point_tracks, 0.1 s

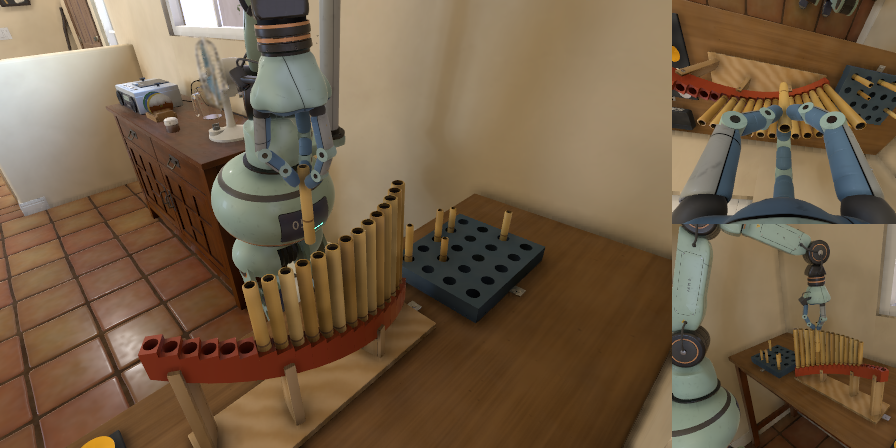R -45 -65 496, 7 84 53, 92 -26 28, 9, tips 0 -10 146, 10 6 146, -13 7 146. Base. Camera 520, -7 -85 -52
0: (288.4, 78.2, 0.432)
1: (290.5, 176.2, 0.492)
2: (311.2, 171.4, 0.500)
3: (0.000, -0.010, 0.146)
4: (0.010, 0.006, 0.146)
5: (-0.013, 0.007, 0.146)
base: (0.000, 0.000, 0.000)

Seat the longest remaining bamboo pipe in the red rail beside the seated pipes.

0: (251.4, 87.5, 0.397)
1: (261.2, 191.0, 0.458)
2: (277.2, 187.3, 0.464)
3: (0.000, 0.002, 0.139)
4: (-0.008, -0.002, 0.135)
5: (0.007, -0.004, 0.133)
